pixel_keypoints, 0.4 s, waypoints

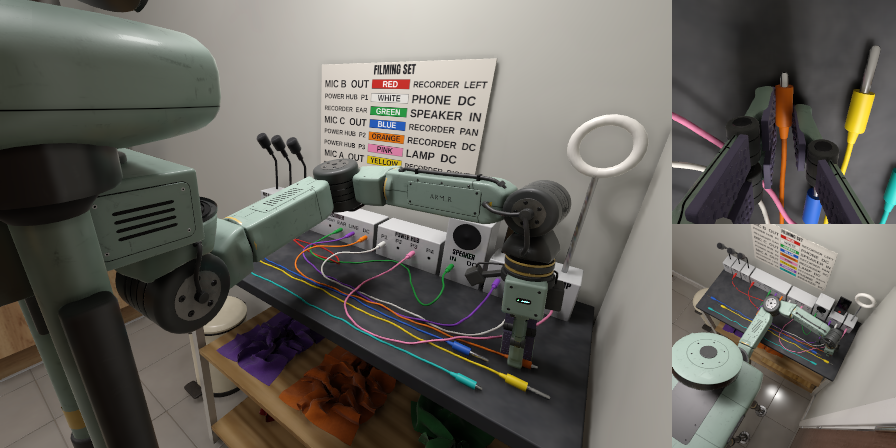R 293 209 530, 6 95 32, -53 30 -79, 11. Base. Camera 1252, 3 -93 -37

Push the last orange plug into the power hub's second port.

R685550487675646482676656496 B500500500
